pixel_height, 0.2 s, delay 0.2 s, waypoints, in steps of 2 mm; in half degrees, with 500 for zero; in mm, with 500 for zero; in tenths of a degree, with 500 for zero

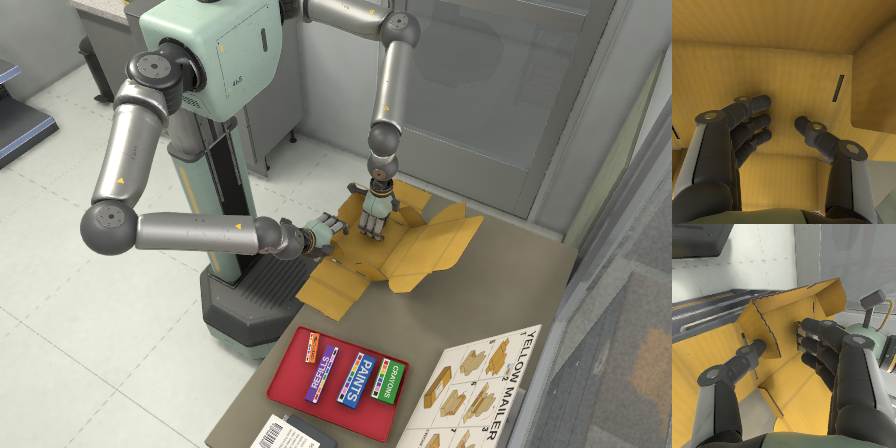R -33 1010 798, 41 70 59, 40 -72 57, 41, tips 0 -31 145, 23 28 147, 0 28 147, -23 28 147. L 91 1075 883, -1 100 -3, 56 3 83, 26, tips 0 21 142, 23 -23 145, 0 -23 145, -23 -21 145. Base. Camera 1934, -2 77 64, 100 3 0

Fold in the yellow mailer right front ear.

R339229450513500491498t500502499i500500500m500500500r500500500 L377230421500500500512t500507503i500497502m500495502r500495502 B500500500
